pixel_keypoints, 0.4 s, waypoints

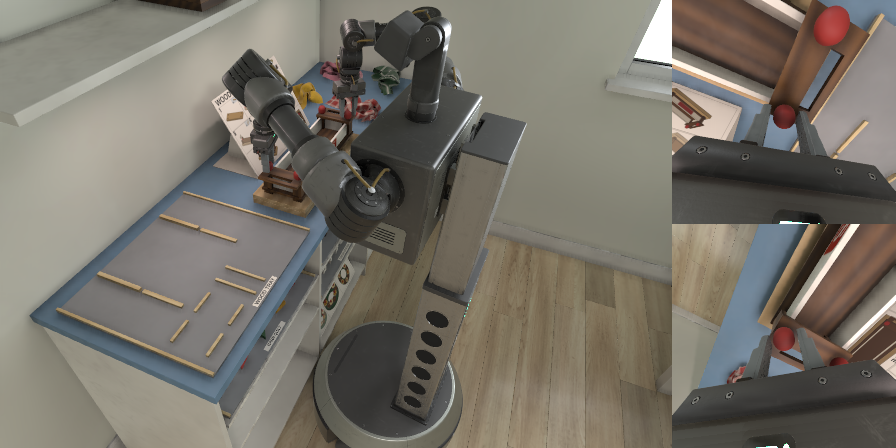R 44 -414 1665, -3 74 67, -93 23 -29, 36. L -212 -187 1407, -3 74 67, -20 65 -73, 36. Base. Camera 948, 3 -74 -67

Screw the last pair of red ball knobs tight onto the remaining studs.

R512287500516329504506336496 L429360499432417500432402499 B500500500
